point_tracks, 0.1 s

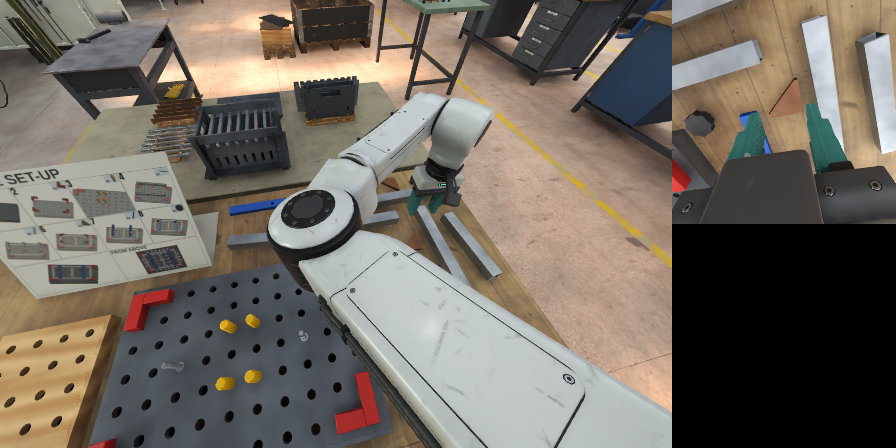R 220 -41 572, 0 57 82, 99 -9 7, 44. Base. Head -12 55. Camera 540, 0 -57 -82
0: (439.1, 170.9, 0.474)
1: (408.9, 207.9, 0.570)
2: (433.3, 205.6, 0.574)
base: (0.000, 0.000, 0.000)
head: (-0.208, 0.960)

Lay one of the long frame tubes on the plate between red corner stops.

0: (439.1, 171.0, 0.473)
1: (408.9, 207.9, 0.570)
2: (433.3, 205.7, 0.574)
base: (0.008, -0.022, 0.000)
head: (-0.206, 0.961)
